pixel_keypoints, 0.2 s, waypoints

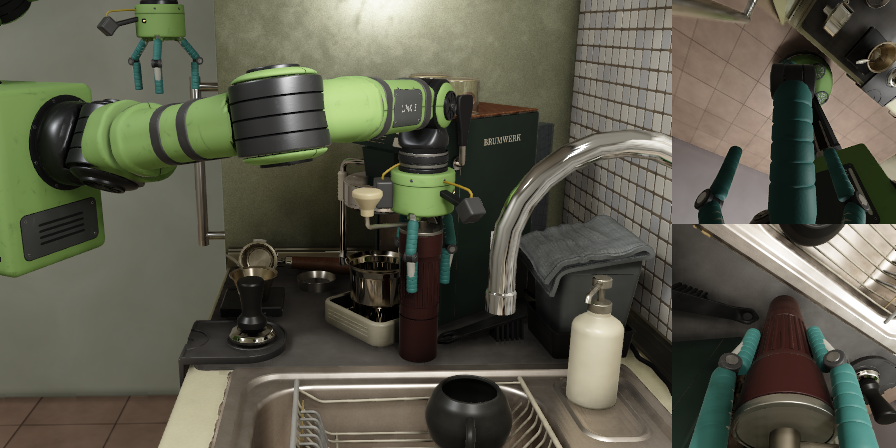R 113 70 964, 1 96 26, -42 24 -87, 52. L -300 -233 1259, 1 96 26, 90 11 -42, 102. Camera 439, 0 -96 -26

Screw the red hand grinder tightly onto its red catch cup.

R585444500592566491573583508 L326195500359303500303299500
